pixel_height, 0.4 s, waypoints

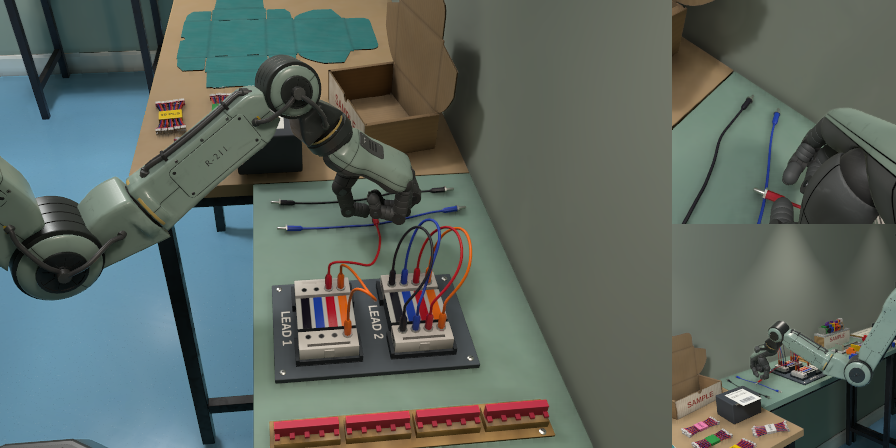R 65 609 755, 0 100 2, 100 0 -1, 7, tips 22 38 129, 24 75 131, 8 52 89, -13 48 79. Base. Camera 633, 0 64 77, 100 -1 0

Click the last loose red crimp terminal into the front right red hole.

R376224008500500500501t500500500i500500500m500500500r500500499 B500500500
